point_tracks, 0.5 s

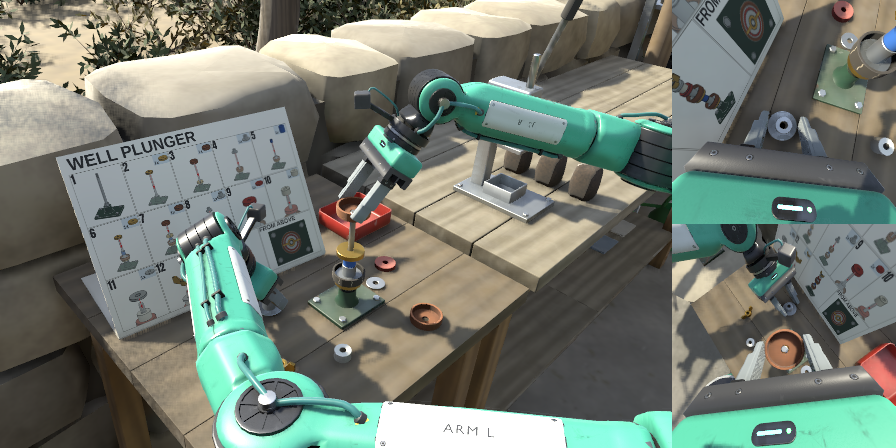R 28 -32 881, -58 76 30, -28 -53 80, 56. L -116 124 956, 31 46 83, 79 36 -49, 44. Camera 654, 5 -84 -54
0: (398.3, 142.9, 0.845)
1: (360.1, 215.3, 0.851)
2: (345.5, 191.8, 0.911)
10: (237.0, 267.1, 0.856)
11: (282.0, 302.5, 0.940)
12: (255.1, 286.9, 0.972)

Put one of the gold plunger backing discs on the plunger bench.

0: (429.1, 112.2, 0.838)
1: (388.9, 183.4, 0.848)
2: (375.1, 165.7, 0.898)
10: (243.9, 241.9, 0.829)
11: (295.2, 283.6, 0.907)
12: (256.7, 262.6, 0.950)
